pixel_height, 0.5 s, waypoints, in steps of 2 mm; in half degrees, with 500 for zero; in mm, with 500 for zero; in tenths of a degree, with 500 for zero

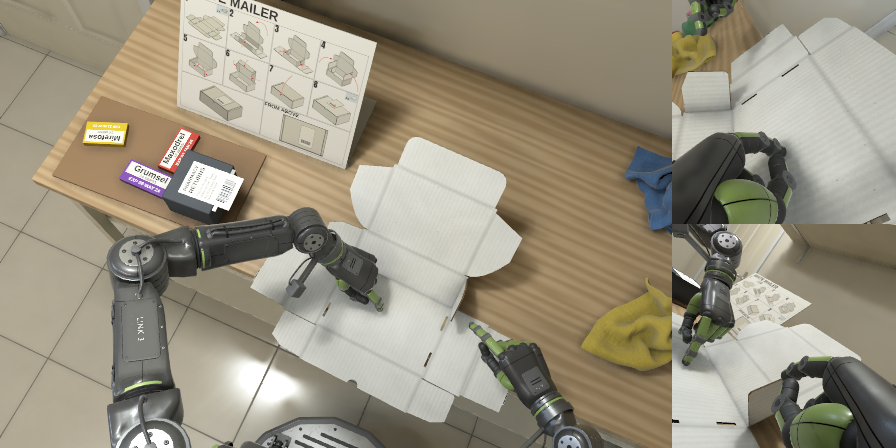R 283 1180 213, -31 81 50, -33 -59 74, 0, tips 33 78 95, 29 110 122, 5 40 64, -10 37 59, -22 37 55. L 33 1246 350, -3 100 -2, -93 -3 36, 0, tips 32 -78 95, 28 -110 121, 5 -40 64, -10 -37 59, -22 -37 55. Base. Camera 2058, 0 93 37, 100 0 0

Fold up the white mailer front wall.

R469408429526508498500t499501500i499499500m500500500r500500500l500501500 L365294419501499502500t500500501i500501500m500500500r500500500l500500500 B499500500
